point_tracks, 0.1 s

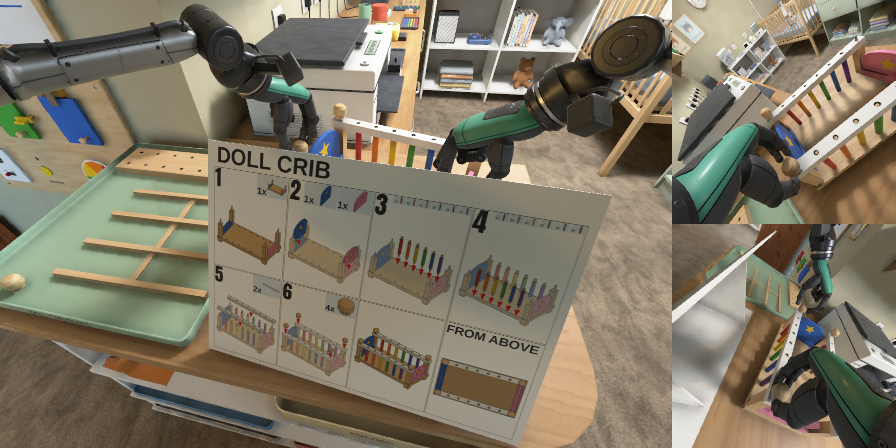R 189 -51 460, 3 71 70, -84 -35 40, 21, tips 15 28 124, 24 64 126, 6 65 126, -11 43 56, -22 42 51. L -69 -146 562, 4 69 72, -55 62 -56, 32, tips 18 -23 124, 23 -71 126, 5 -69 125, -10 -42 58, -22 -40 53. Base. Head 11 34. Camera 455, -4 -70 -71
0: (487.6, 110.2, 0.376)
1: (476.7, 193.0, 0.451)
2: (448.7, 184.4, 0.468)
3: (0.015, 0.028, 0.124)
4: (0.024, 0.064, 0.126)
5: (0.006, 0.065, 0.126)
6: (-0.011, 0.043, 0.056)
7: (-0.022, 0.042, 0.051)
10: (286.4, 73.4, 0.476)
11: (287.6, 149.3, 0.548)
12: (305.5, 135.7, 0.577)
13: (0.018, -0.023, 0.124)
14: (0.023, -0.071, 0.126)
15: (0.005, -0.069, 0.125)
16: (-0.010, -0.042, 0.058)
17: (-0.022, -0.040, 0.053)
base: (0.000, 0.000, 0.000)
head: (0.199, 0.599)

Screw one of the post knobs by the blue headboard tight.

0: (488.1, 110.4, 0.376)
1: (471.7, 191.4, 0.455)
2: (454.2, 186.1, 0.465)
3: (0.015, 0.038, 0.121)
4: (0.023, 0.060, 0.124)
5: (0.006, 0.060, 0.124)
6: (-0.011, 0.043, 0.055)
7: (-0.021, 0.041, 0.051)
10: (287.3, 73.5, 0.474)
11: (293.5, 150.6, 0.543)
12: (301.9, 134.8, 0.578)
13: (0.016, -0.022, 0.124)
15: (0.006, -0.071, 0.125)
16: (-0.010, -0.040, 0.064)
17: (-0.021, -0.038, 0.057)
